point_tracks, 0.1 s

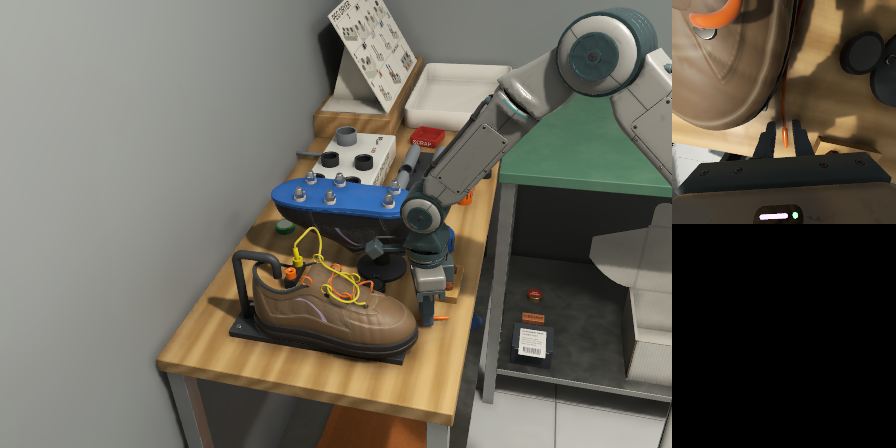R 160 158 1140, 8 83 55, -4 -55 84, 23. Camera 786, -6 -83 -55
0: (425.3, 257.6, 1.074)
1: (427.1, 319.9, 1.122)
2: (423.4, 303.8, 1.158)

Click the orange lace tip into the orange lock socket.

0: (425.2, 260.8, 1.079)
1: (427.0, 322.8, 1.127)
2: (423.3, 306.7, 1.163)
